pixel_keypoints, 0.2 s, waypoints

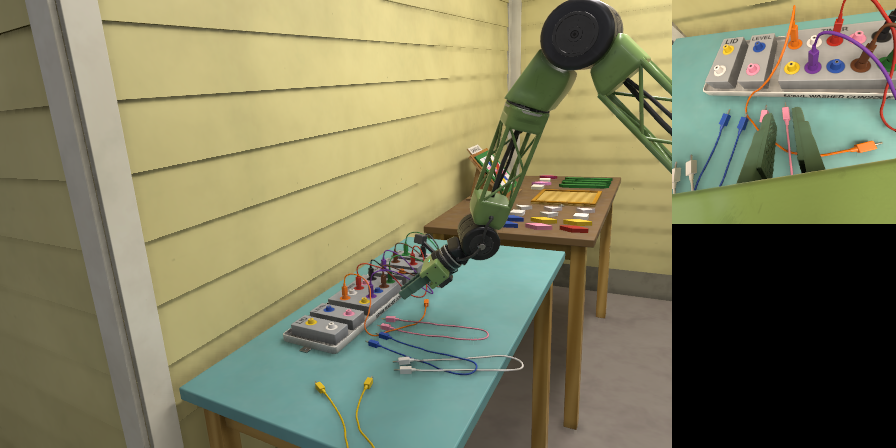R 166 177 1242, -69 62 38, 27 -27 92, 22. Base. Camera 1400, -8 -96 -26

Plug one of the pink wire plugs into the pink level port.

R600575505563621505565611505 B500500500
